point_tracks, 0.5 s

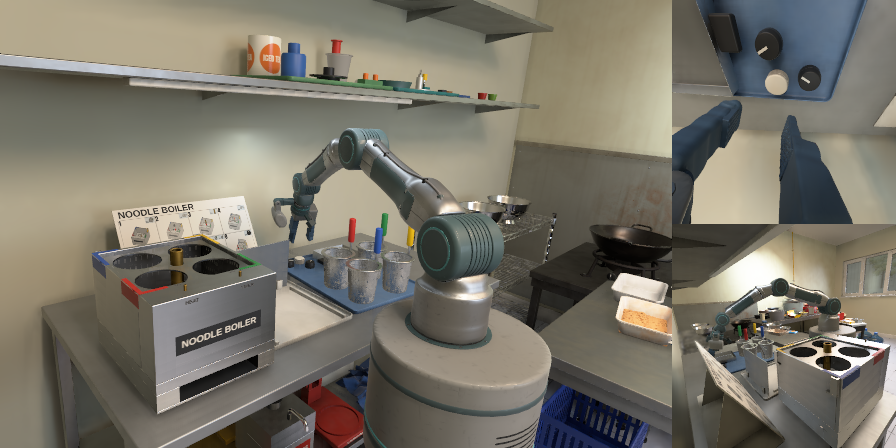R -156 52 1638, -23 75 62, -91 5 -40, 52. Base. Camera 602, 6 -96 -27
0: (298.5, 212.1, 1.563)
1: (301.7, 236.5, 1.652)
2: (283.0, 237.7, 1.623)
base: (0.000, 0.000, 0.000)

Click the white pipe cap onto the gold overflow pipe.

0: (297.0, 223.5, 1.584)
1: (302.0, 249.2, 1.664)
2: (283.1, 250.3, 1.639)
